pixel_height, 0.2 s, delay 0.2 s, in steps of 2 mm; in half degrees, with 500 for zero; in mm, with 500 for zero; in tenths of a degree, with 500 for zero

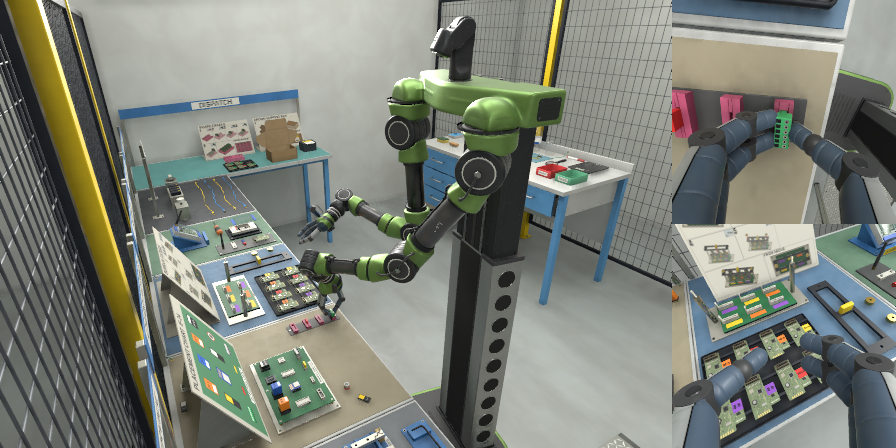R -173 793 1536, -82 57 -5, -5 0 100, 30, tips 0 -24 145, 12 23 146, -12 23 146. L -62 973 1290, -2 100 -1, 90 2 44, 9, tips 0 12 145, 12 -14 147, -12 -14 146. Base. Camera 1866, -2 43 90, 100 5 0

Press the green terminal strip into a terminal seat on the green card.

R302237536500500500501t500500500i500500501m500500501 L330308451501500502491t500481490i500517493m500517493 B500500500
